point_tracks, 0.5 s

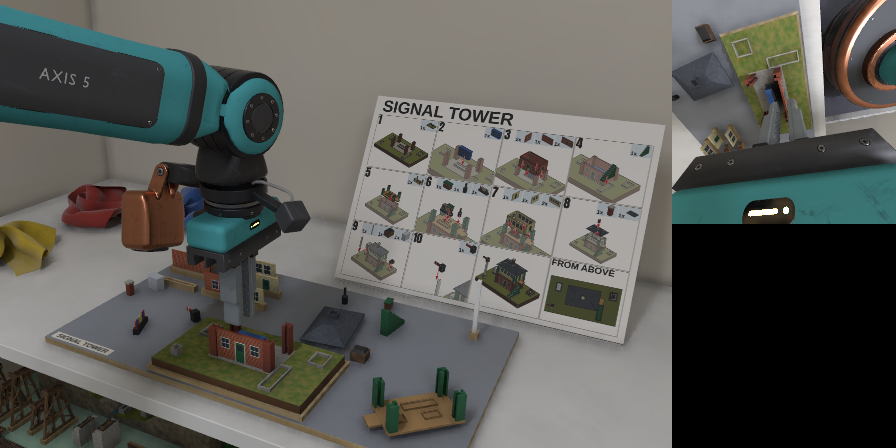R -108 95 728, -2 93 37, -44 32 -84, 12. Camera 450, 2 -93 -36
0: (234.0, 207.7, 0.684)
1: (246.3, 302.0, 0.742)
2: (230.3, 314.3, 0.715)

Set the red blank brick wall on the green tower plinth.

0: (220.9, 172.5, 0.720)
1: (233.7, 265.2, 0.777)
2: (218.0, 275.5, 0.750)
